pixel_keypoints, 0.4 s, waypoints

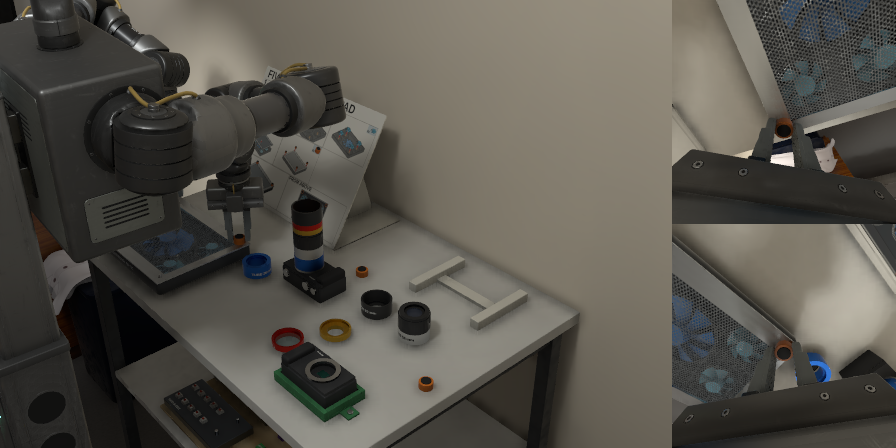R -200 22 1716, 2 86 50, 100 -6 5, 24. L -372 -75 1897, 2 87 50, -99 8 -10, 23. Base. Camera 929, -3 -87 -50

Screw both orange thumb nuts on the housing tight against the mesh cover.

R398437499398513502407515497 L331378500332449502341449498 B500500500
